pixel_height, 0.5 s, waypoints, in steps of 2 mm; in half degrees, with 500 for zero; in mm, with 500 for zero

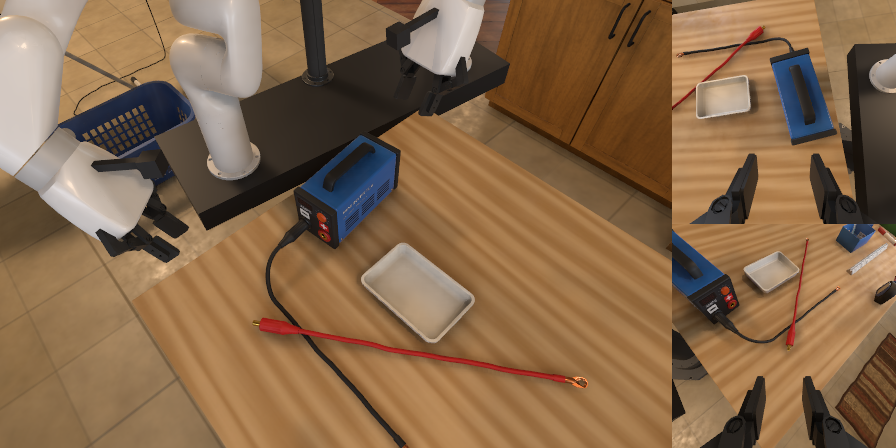R -260 490 350, 59 79 -14, -2 -16 -99, 38. L 111 464 600, -34 89 -32, -57 7 82, 53. Camera 1492, -4 80 59, 100 5 0

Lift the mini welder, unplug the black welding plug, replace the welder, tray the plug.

R235302440518517488500 L368114497495471518500
